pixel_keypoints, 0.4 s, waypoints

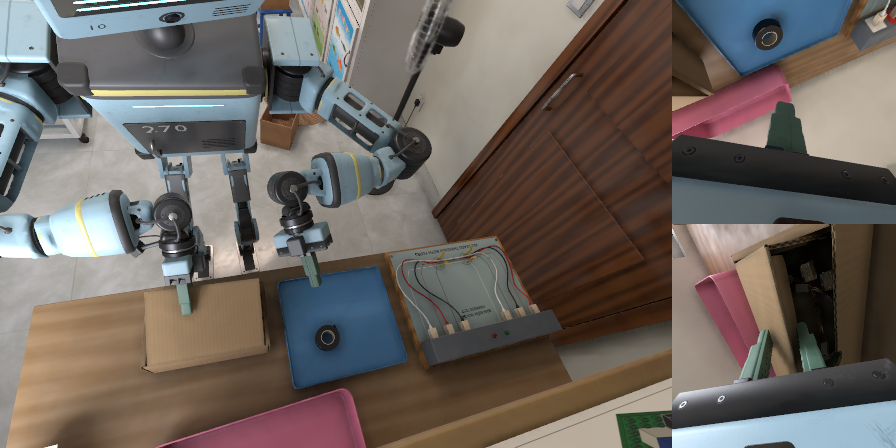R -323 175 704, 2 96 28, -28 -26 92, 30. L -44 122 702, 26 93 25, 93 -17 -33, 0. Base. Camera 860, 19 -50 -84

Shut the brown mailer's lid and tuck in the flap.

R341555443352631507354589518 L463506500484581499474583502 B500500500
